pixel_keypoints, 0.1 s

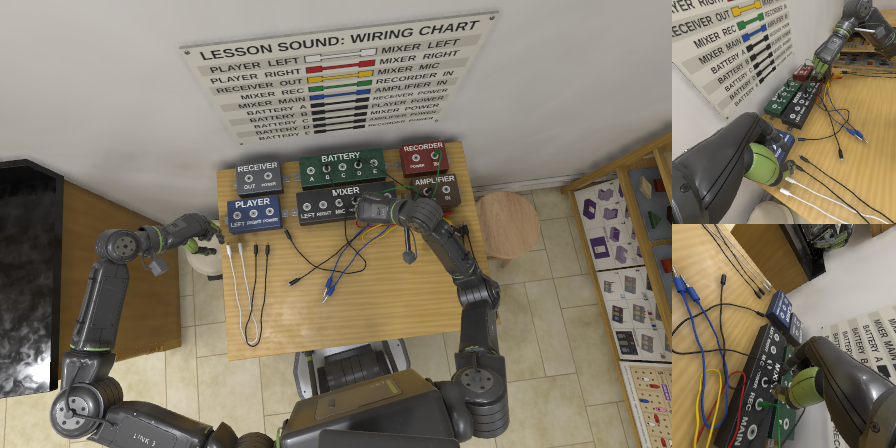R 89 -34 1016, -1 -12 99, -100 -7 -2, 6, tips 15 32 125, 15 62 126, 7 44 74, -10 40 66, -21 39 60. L -293 52 903, 34 44 83, -58 79 -18, 6, tips 15 -32 124, 15 -62 126, 6 -43 74, -10 -40 66, -22 -39 60. Base. Camera 1965, 0 -21 -98

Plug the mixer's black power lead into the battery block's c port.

R517506510517489506508490505t500500500i500500500m500500500r500500500l500500500 L347498500376539500384522501t500500500i500500500m500500500r500500500l500500499 B500500500
